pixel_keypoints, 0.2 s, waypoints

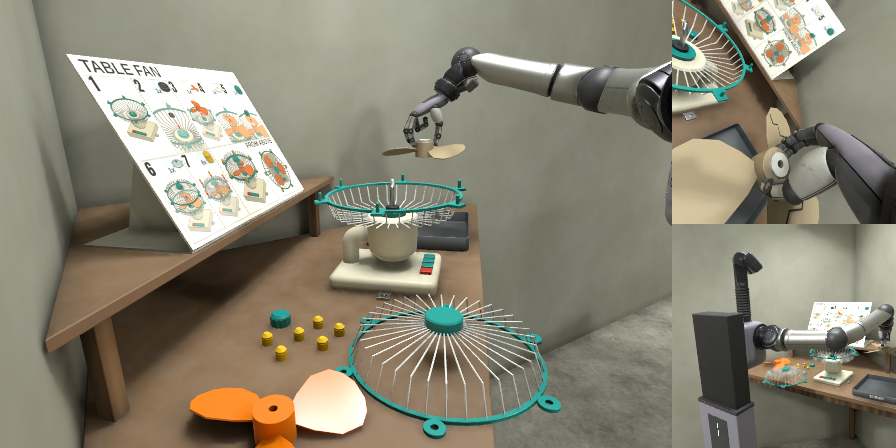R 216 -201 1026, 5 96 26, -99 2 11, 37, tips 13 14 104, 20 64 106, 5 64 105, -8 36 46. Base. Camera 1096, -4 -96 -27

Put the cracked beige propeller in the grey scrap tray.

R587341517596414518578416517t501517497i499491499m500491498r500499501 B500500500
